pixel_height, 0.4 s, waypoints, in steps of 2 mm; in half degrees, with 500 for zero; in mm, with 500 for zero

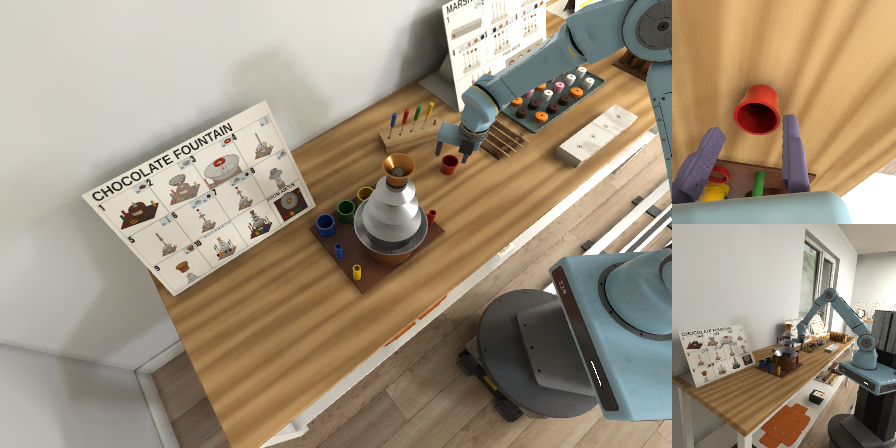R 290 711 599, 0 100 0, 91 0 -42, 59. Camera 1555, -6 87 50, 100 7 0

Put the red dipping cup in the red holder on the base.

R457163409501500499500
